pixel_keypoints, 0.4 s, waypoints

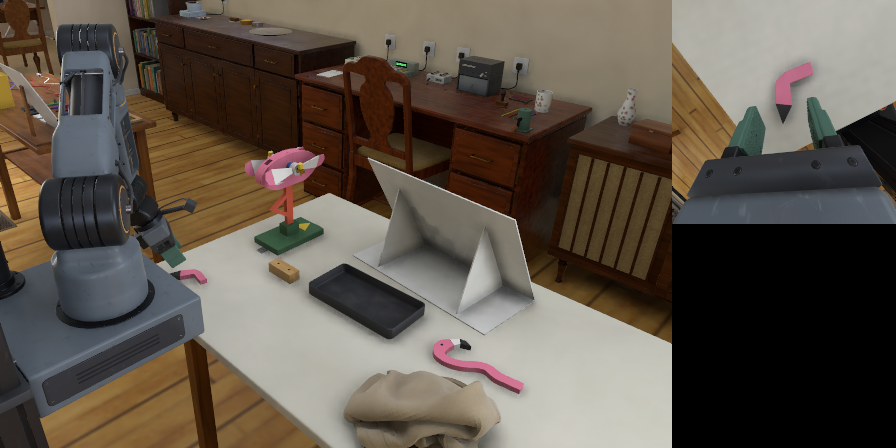R -386 70 1349, 39 73 56, 38 43 -82, 54. Base. Camera 1556, 1 -88 -47

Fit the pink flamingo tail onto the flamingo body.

R320512524346555521349576521 B500500500
